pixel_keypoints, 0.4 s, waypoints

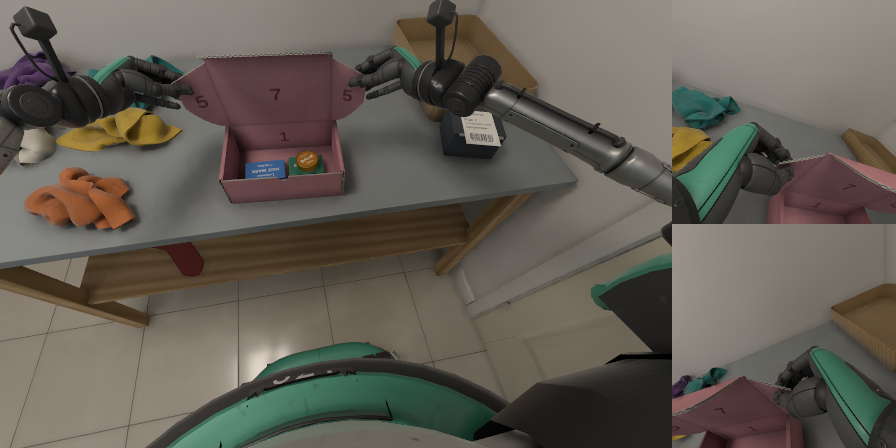R 39 -279 526, -87 7 48, 20 -85 49, 0, tips 16 39 124, 22 51 124, 4 52 126, -13 53 123, -28 49 109. L -280 -252 504, 79 -7 61, 41 79 -45, 0, tips 16 -40 124, 22 -51 125, 5 -53 125, -12 -55 122, -28 -50 109. Base. Camera 1284, 2 -50 -86

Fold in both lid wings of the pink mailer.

R576273462514296495519288493t503528487i498489495m500491496r501494497l500500500 L272293464356308495351300492t503475488i498513494m500508496r500505498l500499500 B500500500
